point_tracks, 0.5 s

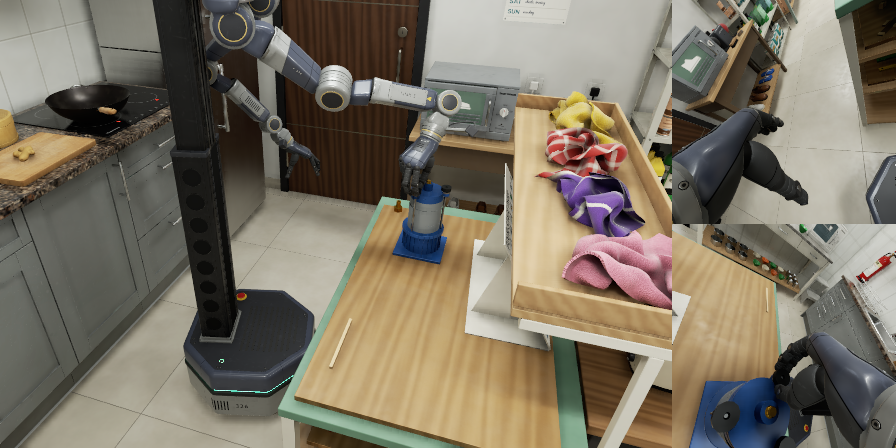R 221 -94 1337, -2 85 53, -70 37 -61, 18, tips 10 30 124, 24 61 125, 7 65 126, -10 42 56, -22 42 51. L -130 -195 1923, -2 85 53, -97 12 -23, 96, tips 15 12 123, 21 -106 124, 4 -106 125, -13 -107 122, -28 -104 102. Base. Camera 1655, 2 -85 -53
0: (421.1, 147.2, 1.273)
1: (420.4, 186.1, 1.348)
2: (412.1, 190.7, 1.325)
3: (0.010, 0.030, 0.124)
4: (0.024, 0.061, 0.125)
5: (0.007, 0.065, 0.126)
6: (-0.010, 0.042, 0.056)
7: (-0.022, 0.042, 0.051)
10: (301.2, 144.3, 1.860)
11: (287.1, 174.4, 1.910)
12: (316.2, 171.5, 1.937)
13: (0.015, 0.012, 0.123)
14: (0.021, -0.106, 0.124)
15: (0.004, -0.106, 0.125)
16: (-0.013, -0.107, 0.122)
17: (-0.028, -0.104, 0.102)
base: (0.000, 0.000, 0.000)

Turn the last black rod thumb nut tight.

0: (421.2, 147.1, 1.274)
1: (418.8, 186.9, 1.344)
2: (413.8, 189.6, 1.330)
3: (0.025, 0.058, 0.113)
4: (0.022, 0.050, 0.121)
5: (0.005, 0.048, 0.119)
6: (-0.011, 0.043, 0.056)
7: (-0.021, 0.042, 0.051)
10: (301.1, 144.2, 1.860)
11: (287.0, 174.4, 1.910)
12: (316.2, 171.4, 1.937)
